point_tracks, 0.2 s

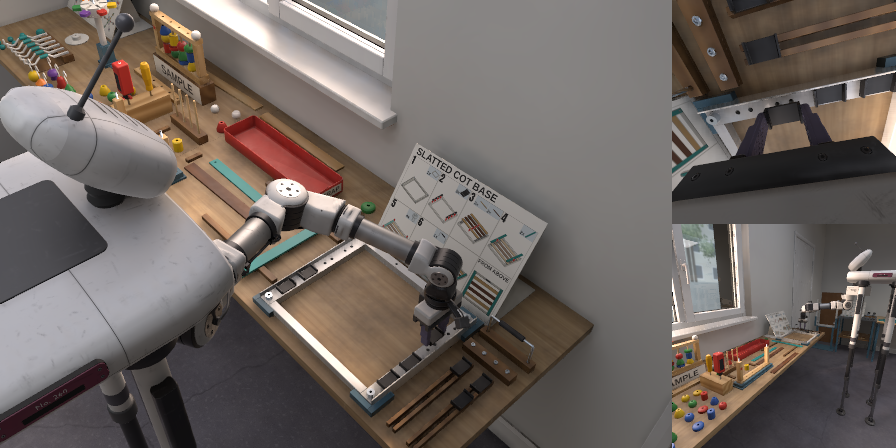R 227 255 1544, 0 73 68, -75 45 -48, 46. Base. Camera 1310, 0 -73 -68
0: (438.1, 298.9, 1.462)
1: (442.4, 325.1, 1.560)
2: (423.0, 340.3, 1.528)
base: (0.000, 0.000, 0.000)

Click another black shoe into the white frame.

0: (438.0, 299.5, 1.463)
1: (440.8, 326.7, 1.559)
2: (424.4, 339.7, 1.532)
